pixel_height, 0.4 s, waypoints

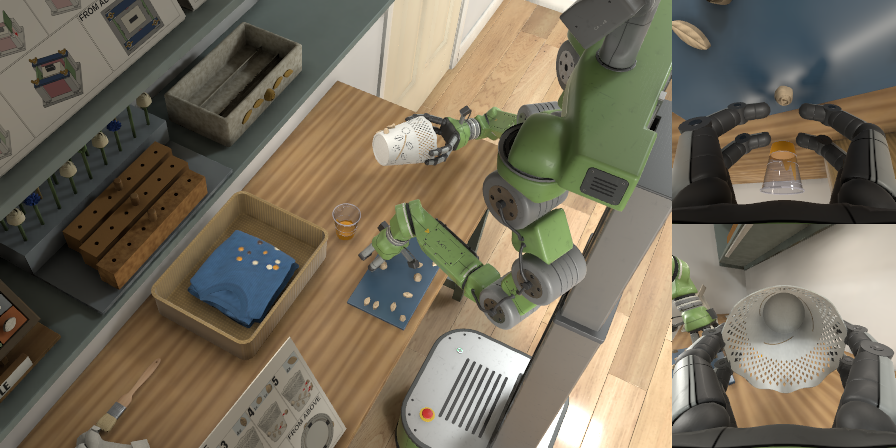R 273 1445 1433, -89 -14 -43, -43 -5 90, 112, tips 18 -65 147, 18 64 147, -18 64 147, -18 -62 147. L 160 1574 1139, -22 94 26, -76 0 -65, 28, tips 19 22 131, 18 -22 131, -18 -22 131, -18 22 130. Base. Camera 1606, 2 78 62, 100 -3 0

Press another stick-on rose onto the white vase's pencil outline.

R419140162500500500485t499529503i501460501m501459501r501538501 L377258018500500500501t500500500i500500500m500500500r500500500 B500500500
